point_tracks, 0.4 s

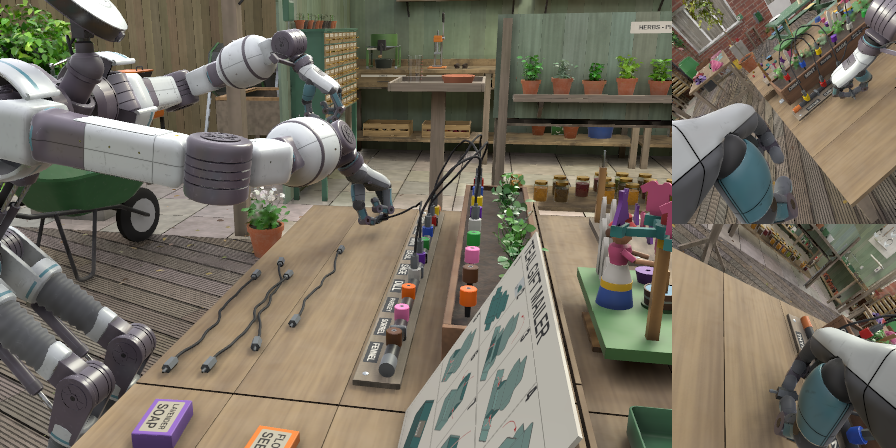R 102 3 1671, 15 98 12, 76 -19 61, 0, tips 22 44 132, 27 70 134, 9 54 83. L -36 -293 1934, 1 96 28, -92 -10 38, 10, tips 24 -37 133, 26 -80 135, 8 -54 93. Base. Camera 499, -1 -96 -28
0: (368.8, 177.0, 1.656)
1: (372.8, 225.1, 1.664)
2: (378.6, 223.5, 1.677)
3: (0.022, 0.044, 0.132)
4: (0.027, 0.070, 0.134)
5: (0.009, 0.054, 0.083)
10: (322.1, 79.9, 1.900)
11: (318.0, 121.8, 1.940)
12: (327.3, 122.3, 1.929)
13: (0.024, -0.037, 0.133)
14: (0.026, -0.080, 0.135)
15: (0.008, -0.054, 0.093)
base: (0.000, 0.000, 0.000)

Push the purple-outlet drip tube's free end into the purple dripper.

0: (368.8, 169.1, 1.650)
1: (372.6, 217.4, 1.659)
2: (378.5, 215.9, 1.671)
3: (0.029, 0.071, 0.116)
4: (0.033, 0.046, 0.118)
5: (0.009, 0.055, 0.079)
